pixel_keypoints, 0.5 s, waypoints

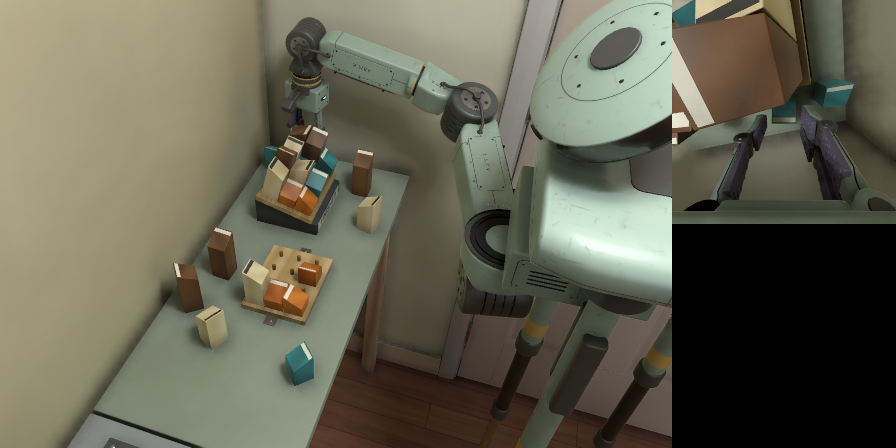R -66 -200 1411, -2 72 69, -85 -38 36, 43. Base. Camera 932, 2 -72 -69

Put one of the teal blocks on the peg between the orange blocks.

R470318514482390513460377513
